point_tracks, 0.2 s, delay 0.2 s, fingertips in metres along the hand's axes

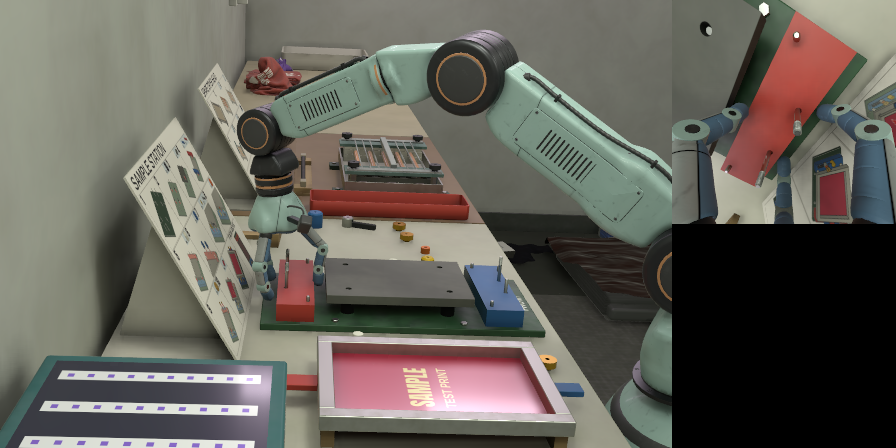R -83 92 1432, 9 95 29, -100 9 0, 85, tips 0 -52 147, 43 25 147, -43 25 146. Base. Camera 561, 5 -95 -30
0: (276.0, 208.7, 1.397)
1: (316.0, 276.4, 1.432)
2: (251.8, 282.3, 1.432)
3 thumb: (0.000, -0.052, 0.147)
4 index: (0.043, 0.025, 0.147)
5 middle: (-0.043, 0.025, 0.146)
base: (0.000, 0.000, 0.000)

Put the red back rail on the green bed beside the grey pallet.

0: (272.5, 196.4, 1.390)
1: (311.6, 264.7, 1.425)
2: (249.6, 270.5, 1.425)
3 thumb: (0.000, -0.048, 0.146)
5 middle: (-0.042, 0.024, 0.146)
